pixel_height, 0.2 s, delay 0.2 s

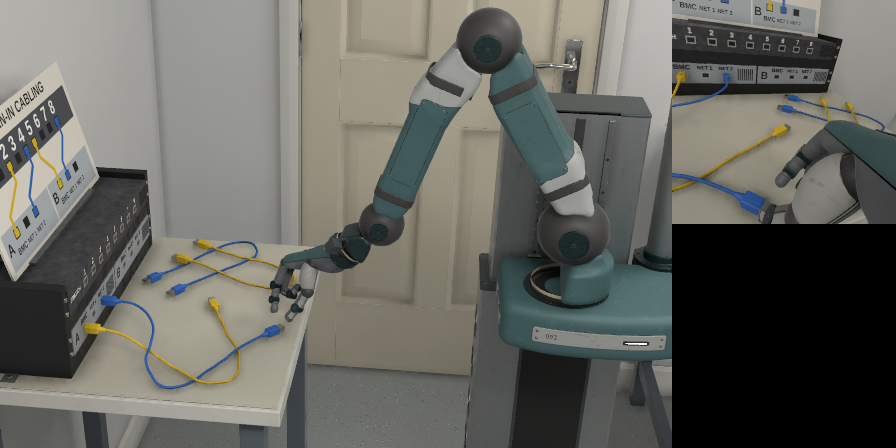R -79 910 1514, -38 85 -37, -70 0 72, 12, tips 15 28 124, 15 66 125, 6 44 74. Base. Camera 949, 1 44 90, 100 -1 0

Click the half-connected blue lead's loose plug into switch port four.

R271321025497499504501t500499500i500500500m500500500 B500500500
